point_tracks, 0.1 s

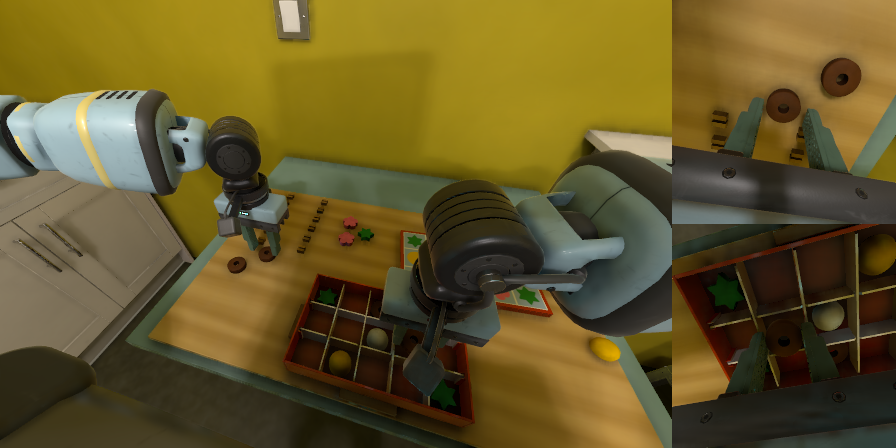R 110 161 335, 0 72 69, -96 -19 20, 34. L -144 44 481, 0 73 69, -96 -18 19, 40. Base. Head 15 44. Camera 409, 0 -72 -69
0: (439.1, 293.3, 0.252)
1: (433.6, 343.3, 0.329)
2: (394.1, 332.5, 0.340)
10: (248.8, 197.1, 0.399)
11: (250.1, 242.0, 0.487)
12: (277.0, 247.9, 0.475)
base: (0.000, 0.000, 0.000)
head: (0.270, 0.762)

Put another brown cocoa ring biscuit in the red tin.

0: (437.2, 296.7, 0.256)
1: (432.3, 344.9, 0.333)
2: (393.4, 334.3, 0.344)
10: (251.5, 204.9, 0.409)
11: (252.5, 247.1, 0.498)
12: (278.8, 253.1, 0.486)
